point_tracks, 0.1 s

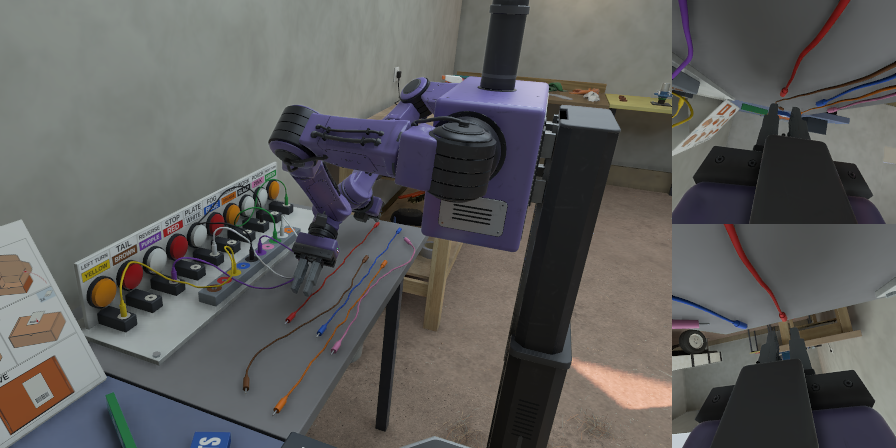R 109 -25 1532, 29 29 91, -90 -24 37, 18. L -76 141 1128, -32 84 -43, 94 20 -28, 18. Base. Camera 634, 4 -92 -40
0: (361.8, 201.2, 1.422)
1: (377.6, 216.1, 1.524)
2: (365.8, 213.1, 1.539)
10: (318.6, 240.1, 1.180)
11: (308.6, 289.0, 1.123)
12: (292.7, 284.9, 1.134)
base: (0.000, 0.000, 0.000)

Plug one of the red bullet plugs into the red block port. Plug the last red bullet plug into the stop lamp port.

0: (361.1, 209.5, 1.424)
1: (377.6, 220.1, 1.528)
2: (365.5, 217.6, 1.542)
10: (320.3, 247.4, 1.194)
11: (308.7, 294.1, 1.129)
12: (293.2, 290.0, 1.142)
